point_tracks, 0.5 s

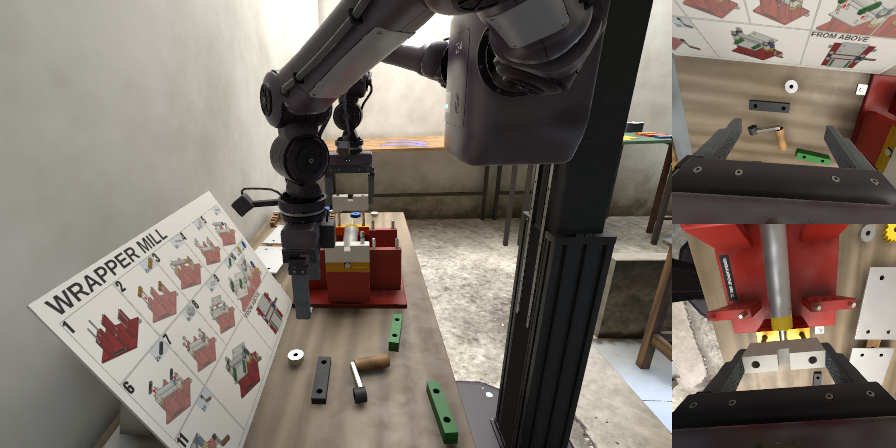R 37 -64 940, 4 94 34, -100 1 9, 92. L -42 103 570, 4 94 34, 8 -34 94, 105. Base. Camera 440, -4 -94 -34
0: (348.3, 151.6, 0.899)
1: (371.2, 198.0, 0.935)
2: (328.0, 198.6, 0.945)
10: (302.8, 216.5, 0.529)
11: (313.3, 270.5, 0.628)
12: (301.6, 311.5, 0.511)
base: (0.000, 0.000, 0.000)

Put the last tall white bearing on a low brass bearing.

0: (348.9, 157.8, 0.904)
1: (369.1, 203.7, 0.941)
2: (331.1, 204.2, 0.949)
10: (302.9, 216.5, 0.529)
11: (313.4, 270.4, 0.628)
12: (301.6, 311.5, 0.512)
